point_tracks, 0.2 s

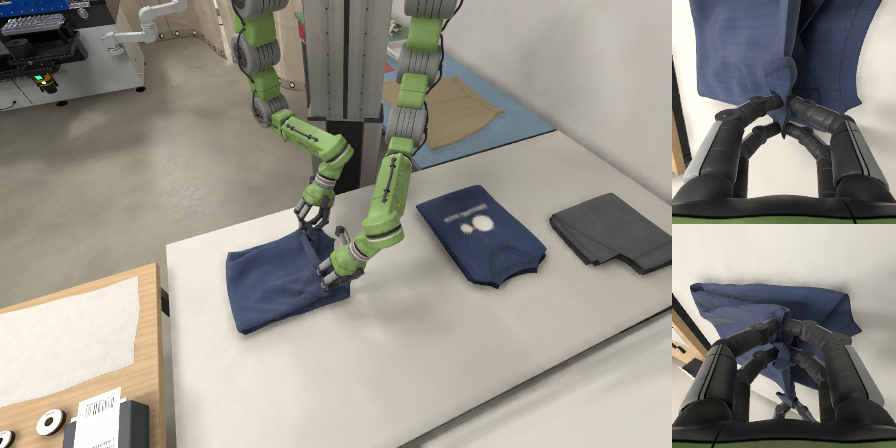R -88 8 939, -35 81 47, 87 9 49, 0, tips 18 -10 145, 18 6 143, -18 7 143, -18 -10 145. L -19 150 823, -48 55 68, 80 -4 60, 0, tips 18 9 144, 18 -8 144, -18 -10 145, -18 7 144. Base. Camera 817, -1 -63 -78
0: (319.4, 192.5, 0.883)
1: (303.8, 225.4, 0.935)
2: (309.7, 226.0, 0.944)
3: (0.018, -0.010, 0.145)
4: (0.018, 0.006, 0.143)
5: (-0.018, 0.007, 0.143)
6: (-0.018, -0.010, 0.145)
10: (350.7, 257.3, 0.741)
11: (331.0, 277.7, 0.829)
12: (324.9, 278.8, 0.816)
13: (0.018, 0.009, 0.144)
14: (0.018, -0.008, 0.144)
15: (-0.018, -0.010, 0.145)
16: (-0.018, 0.007, 0.144)
base: (0.000, 0.000, 0.000)

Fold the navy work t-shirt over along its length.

0: (322.4, 193.9, 0.892)
1: (306.8, 226.5, 0.943)
2: (312.6, 227.0, 0.953)
3: (0.019, 0.013, 0.131)
4: (0.018, -0.025, 0.123)
5: (-0.018, -0.025, 0.123)
6: (-0.018, 0.024, 0.122)
10: (354.5, 258.3, 0.752)
11: (334.2, 278.4, 0.839)
12: (328.3, 279.5, 0.827)
13: (0.018, -0.014, 0.131)
14: (0.018, 0.025, 0.123)
15: (-0.018, 0.025, 0.122)
16: (-0.018, -0.025, 0.122)
